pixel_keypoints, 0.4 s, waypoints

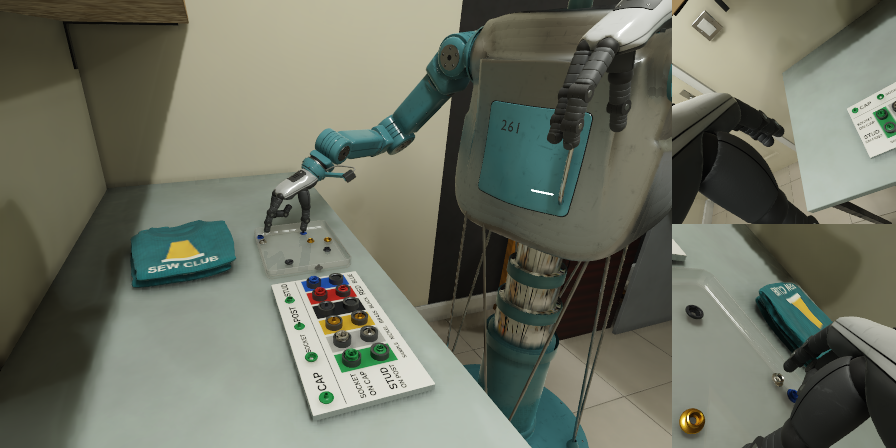R -118 6 957, -17 94 30, -83 3 -56, 54, tips 15 0 124, 15 94 126, 6 43 74. L 272 -103 430, 0 91 41, 83 -22 51, 96, tips 15 12 123, 21 -106 124, 4 -106 125. Base. Camera 429, 0 -91 -41

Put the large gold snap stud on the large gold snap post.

R456421496461496494436496498t500501500i500500500m500500499 L786162500 B500500500
